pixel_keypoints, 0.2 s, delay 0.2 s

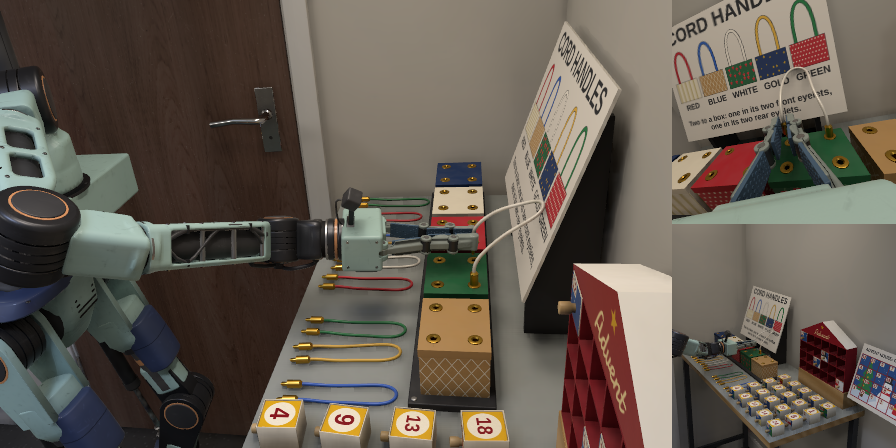R 192 21 919, 100 -1 -5, -4 47 -88, 10. Base. Camera 584, -11 -89 -45

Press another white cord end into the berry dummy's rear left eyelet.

R547531506625525502627535511 B500500500
